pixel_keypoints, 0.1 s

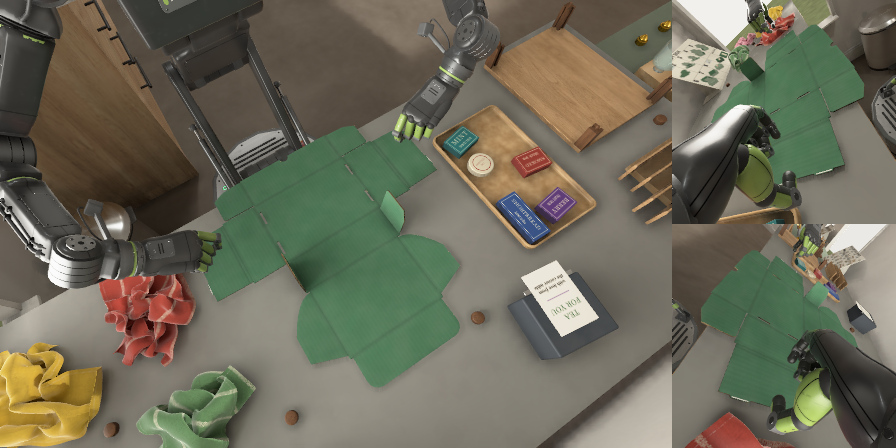R -271 66 739, 17 34 93, 91 -41 -1, 30, tips 15 16 107, 16 78 108, 6 44 74, -10 40 66, -22 39 60. L 170 -204 824, -2 46 89, 73 -59 33, 30, tips 16 -16 107, 16 -78 107, 6 -43 74, -10 -40 66, -21 -39 60. Base. Camera 741, -6 -39 -92

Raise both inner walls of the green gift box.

R332525503355559503379543503t500500500i500500500m500500499r500500500l500500500 L585305506t500500500i500501500m500500500r500500499l500500500
